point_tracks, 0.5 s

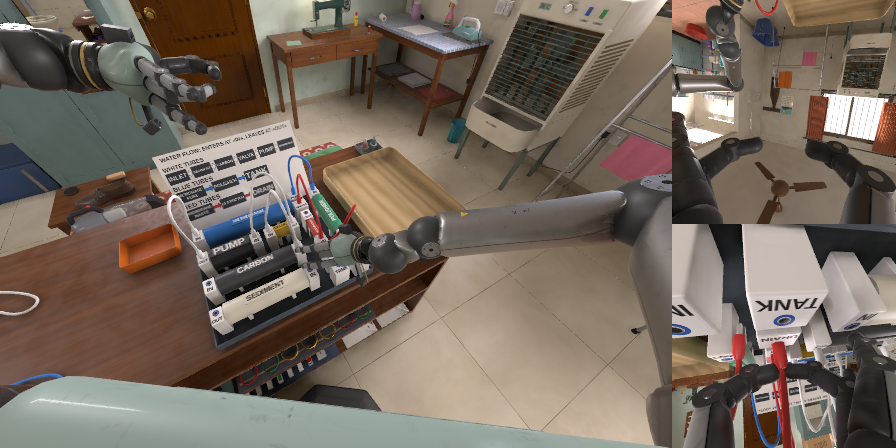R -24 54 669, -54 -1 84, -77 42 -49, 2, tips 0 -12 129, 23 78 145, 0 8 129, -23 78 145. L -187 -224 393, 98 1 22, -14 -76 63, 42, tips 0 31 129, 23 -103 129, 0 -29 130, -23 -102 129. Base. Head 6 50. Camera 1474, 0 -63 -77
0: (352.4, 247.1, 0.568)
1: (329.1, 241.3, 0.675)
2: (322.7, 245.0, 0.664)
3: (0.000, -0.012, 0.129)
4: (0.023, 0.078, 0.145)
5: (0.000, 0.008, 0.129)
6: (-0.023, 0.078, 0.145)
10: (128.9, 70.2, 0.366)
11: (219.9, 73.9, 0.412)
12: (213.3, 89.5, 0.373)
13: (0.000, 0.031, 0.129)
14: (0.023, -0.103, 0.129)
15: (0.000, -0.029, 0.130)
16: (-0.023, -0.102, 0.129)
base: (0.000, 0.000, 0.000)
head: (0.098, 0.881)

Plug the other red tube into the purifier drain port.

0: (353.3, 248.1, 0.567)
1: (329.7, 243.0, 0.674)
2: (323.9, 246.4, 0.664)
3: (0.000, -0.001, 0.123)
5: (0.000, -0.009, 0.121)
6: (-0.023, 0.077, 0.145)
10: (130.0, 70.1, 0.366)
11: (220.8, 73.8, 0.413)
12: (214.3, 89.6, 0.373)
15: (0.000, -0.030, 0.130)
16: (-0.023, -0.103, 0.129)
